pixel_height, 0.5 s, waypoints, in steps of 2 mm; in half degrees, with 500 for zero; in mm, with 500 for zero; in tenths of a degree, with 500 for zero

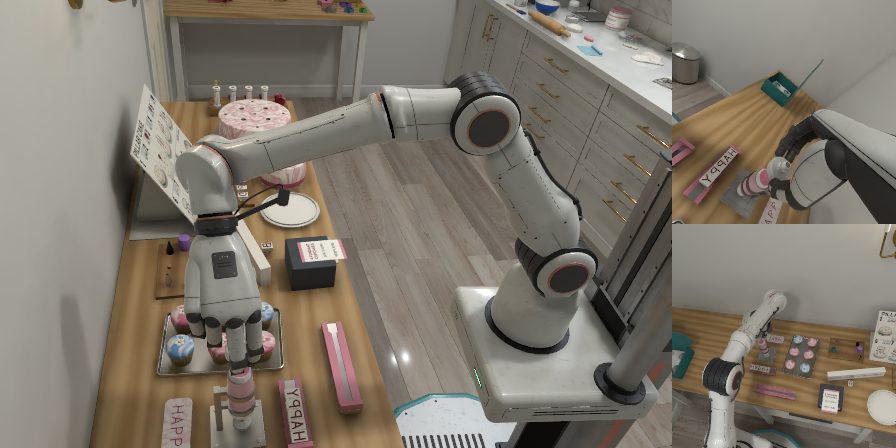R -101 692 570, -1 100 0, 29 0 -96, 38, tips 21 36 177, 34 94 178, 9 96 178, -14 61 80, -31 59 72. Base. Camera 1734, 5 60 80, 100 -8 0

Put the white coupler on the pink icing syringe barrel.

R240344521500499498485t501518496i499491498m499491497r500500500l501499501 B500500500
